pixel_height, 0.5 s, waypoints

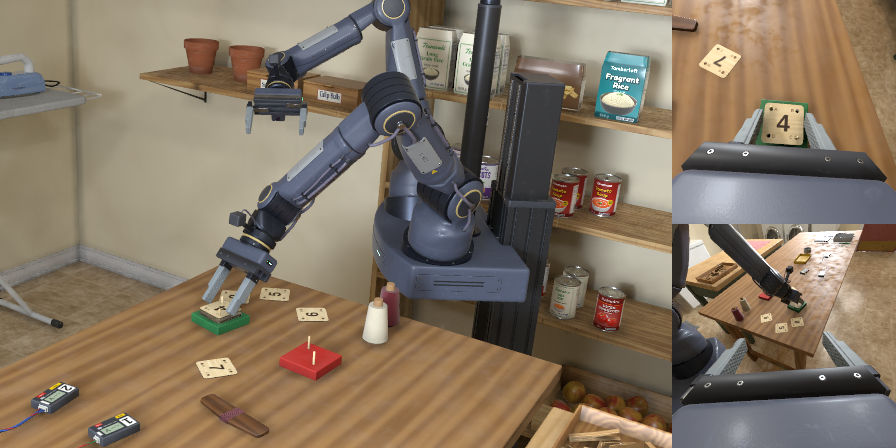R -110 451 1906, 1 46 -89, -100 5 2, 110. L -173 694 1475, -44 76 -48, -74 0 68, 60. Camera 738, 2 33 94, 100 -7 0

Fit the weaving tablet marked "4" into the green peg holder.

R274127287500500500500 L220303039500500500511
